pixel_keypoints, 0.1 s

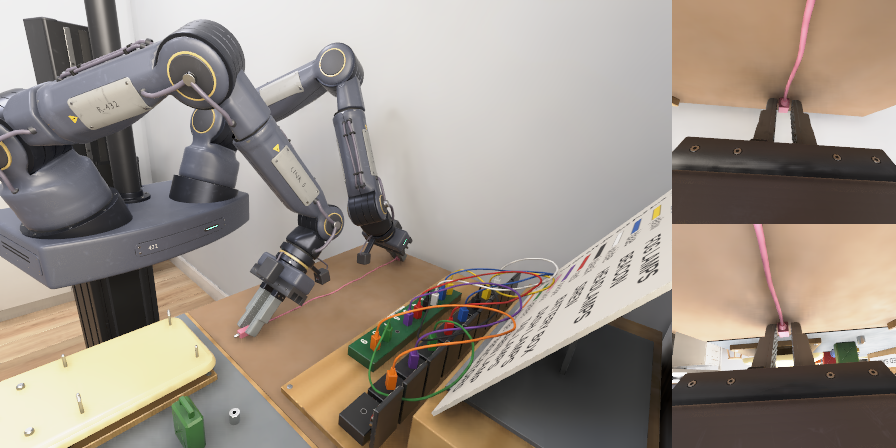R -148 173 571, -54 81 -25, 72 28 -64, 16. L 166 82 886, 44 52 73, -72 -28 63, 16. Base. Camera 382, 7 -94 -34

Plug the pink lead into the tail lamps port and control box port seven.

R453563501410646492416654510 L546511500557543494564546506 B500500500
